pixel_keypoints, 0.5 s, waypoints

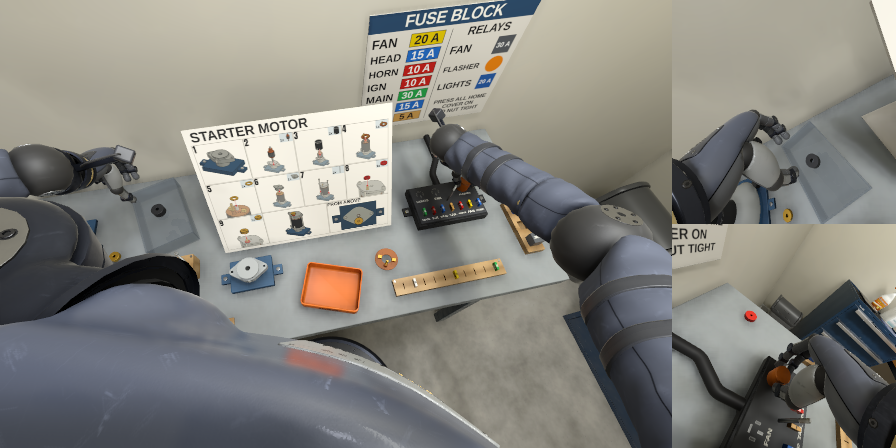R 331 -109 788, 5 44 90, 98 -22 5, 19, tips 15 30 124, 25 65 126, 3 63 125, -10 43 55, -22 42 51. L -440 -80 656, 0 45 89, 32 85 -43, 44, tips 15 -17 124, 23 -77 125, 6 -76 125, -10 -40 66, -21 -39 60. Base. Head 23 63. Camera 708, 0 -45 -89

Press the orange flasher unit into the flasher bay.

R646390497624437497632433496t506540480i495478491m502480490r500500500l501499500 L257386500297462497295423502t500500500m500501500r500500500l501500500 B500500500 E500500
